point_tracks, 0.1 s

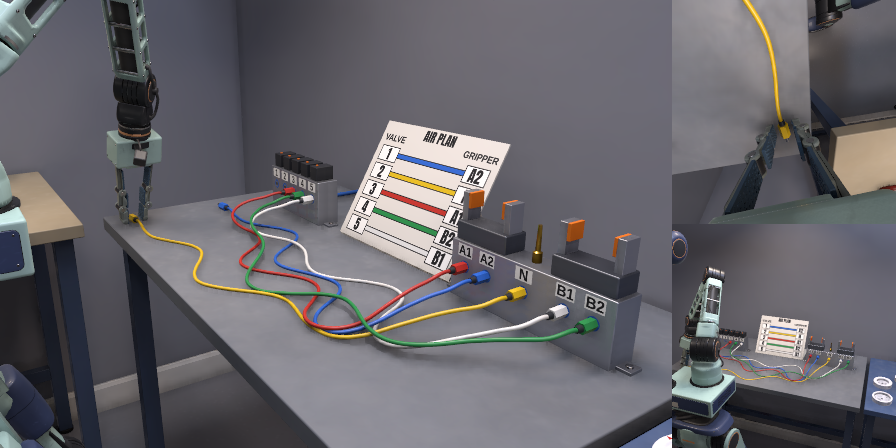R -439 -27 1373, -17 86 49, -77 19 -60, 30. Base. Camera 422, 0 -95 -31
0: (133.3, 160.5, 1.315)
1: (143.7, 208.5, 1.388)
2: (121.6, 212.6, 1.358)
base: (0.000, 0.000, 0.000)

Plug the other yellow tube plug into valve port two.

0: (133.2, 160.4, 1.315)
1: (137.2, 209.7, 1.379)
2: (128.3, 211.3, 1.367)
